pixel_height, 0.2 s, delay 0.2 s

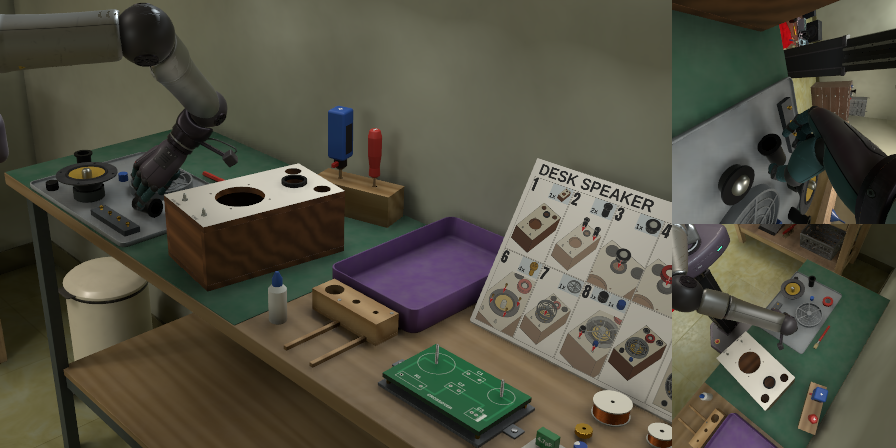R -384 775 1754, -38 80 45, -54 20 -82, 32, tips 15 14 124, 15 79 125, 6 44 74, -10 40 66, -22 39 60. Base. Camera 821, 0 43 90, 100 -1 0

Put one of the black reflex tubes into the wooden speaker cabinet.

R150204028500500500499t500500500i501500500m500500500r500500500l501500500 B500500500
